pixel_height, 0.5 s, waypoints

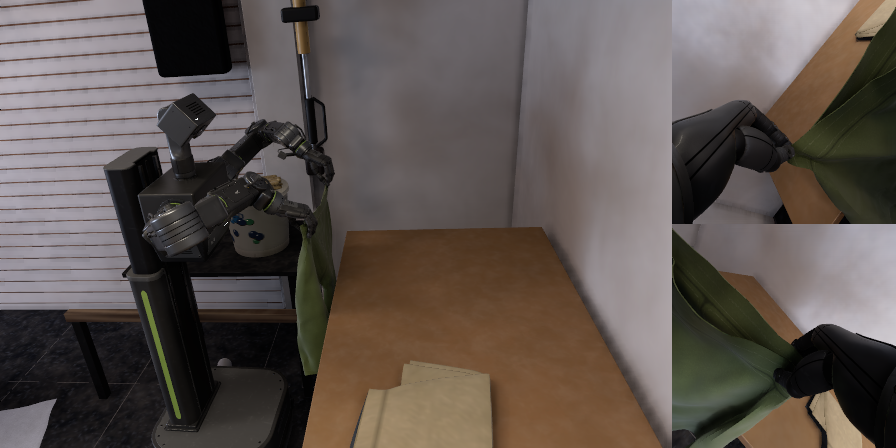R -134 631 1277, 20 98 3, 97 -20 14, 0, tips 15 42 101, 18 53 105, 3 48 104, -10 46 102, -23 48 92. L -84 616 1608, 19 98 -8, -89 21 41, 0, tips 14 -41 102, 14 -48 106, 4 -41 103, -10 -39 102, -23 -41 92. Base. Camera 888, -3 43 90, 100 8 0

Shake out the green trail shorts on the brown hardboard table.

R315256178500501502500t500512493i499486495m501496498r500500500l500500500 L334203193501498502500t502484491i502517493m500503498r500500500l500500500 B500500500
